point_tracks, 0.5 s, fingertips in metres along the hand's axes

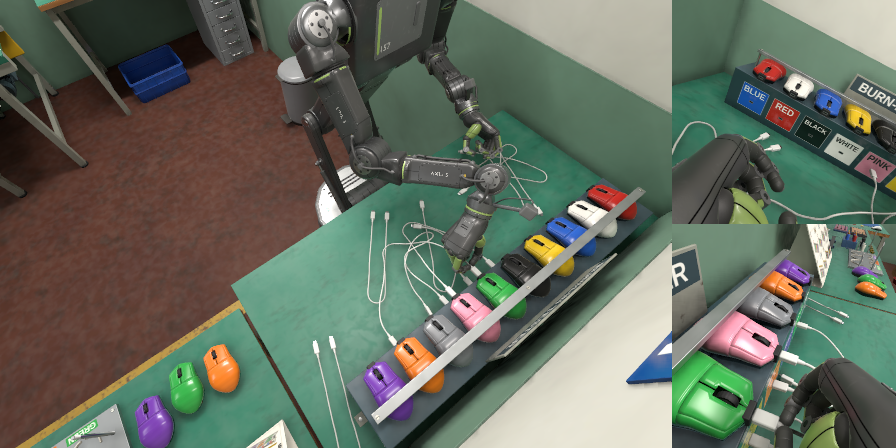R 321 106 789, 33 72 61, -82 54 -19, 0, tips 17 38 106, 19 53 108, 7 44 65, -10 42 58, -22 41 52. L 412 -188 948, -26 96 3, -94 -26 20, 10, tips 17 -29 106, 17 -65 108, 6 -43 74, -10 -40 66, -21 -39 59. Base. Camera 855, -5 -48 -87
0: (463.6, 232.0, 0.716)
1: (471.0, 264.7, 0.791)
2: (464.8, 269.4, 0.787)
3 thumb: (0.017, 0.038, 0.106)
4 index: (0.019, 0.053, 0.108)
5 middle: (0.007, 0.044, 0.065)
6 ring: (-0.010, 0.042, 0.058)
7 little: (-0.022, 0.041, 0.052)
10: (488.4, 117.8, 0.944)
11: (471.7, 156.9, 0.951)
12: (482.3, 159.2, 0.945)
13 thumb: (0.017, -0.029, 0.106)
14 index: (0.017, -0.065, 0.108)
15 middle: (0.006, -0.043, 0.074)
16 ring: (-0.010, -0.040, 0.066)
17 little: (-0.021, -0.039, 0.059)
base: (0.000, 0.000, 0.000)

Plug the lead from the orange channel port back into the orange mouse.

0: (463.4, 231.4, 0.715)
1: (472.3, 263.0, 0.792)
2: (462.9, 270.1, 0.786)
3 thumb: (0.018, 0.029, 0.107)
4 index: (0.018, 0.065, 0.107)
5 middle: (0.006, 0.044, 0.074)
6 ring: (-0.010, 0.040, 0.066)
7 little: (-0.021, 0.039, 0.059)
10: (488.3, 117.5, 0.944)
11: (471.6, 156.6, 0.951)
12: (482.2, 158.9, 0.945)
15 middle: (0.006, -0.044, 0.074)
